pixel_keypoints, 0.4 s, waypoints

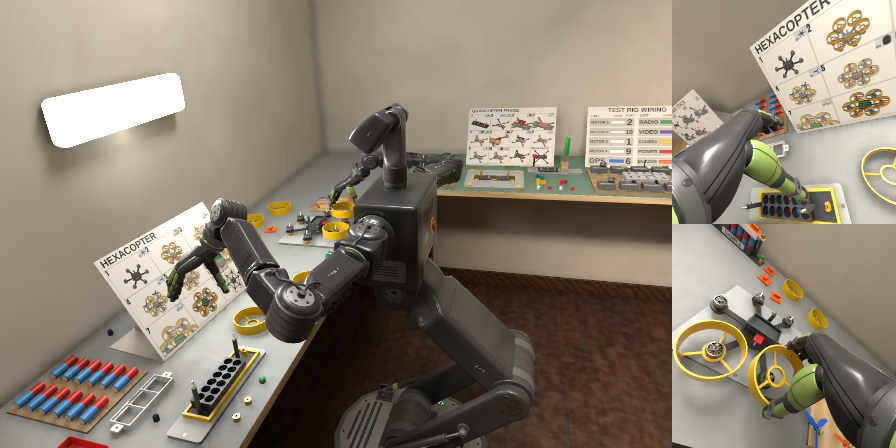R 34 -64 1874, 6 91 40, -93 -9 35, 93, tips 14 -5 125, 21 104 124, 3 101 125, -12 98 122, -28 98 106. L -325 160 1166, 8 91 40, 100 -7 -4, 96, tips 15 12 123, 21 -106 124, 4 -106 125, -13 -107 122, -28 -104 102. Base. Camera 1590, -8 -92 -39

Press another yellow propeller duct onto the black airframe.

R506437505520483506496479503t501527502i499487503m501484500l500501499 L355531500
